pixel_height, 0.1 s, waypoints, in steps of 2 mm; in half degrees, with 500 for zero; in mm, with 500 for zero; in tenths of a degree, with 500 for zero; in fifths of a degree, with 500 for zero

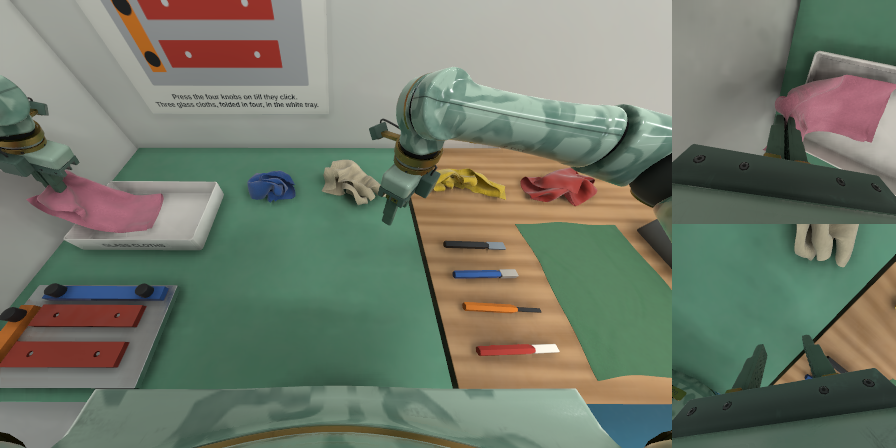R 122 358 287, -1 100 0, 64 1 77, 50. L -619 355 352, -42 91 0, 91 42 0, 3. Base. Head 0 55. Camera 1290, 0 82 57, 100 0 0

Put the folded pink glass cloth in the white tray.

R395209466500500500500 L061187461500500500502 B500500500 E499500
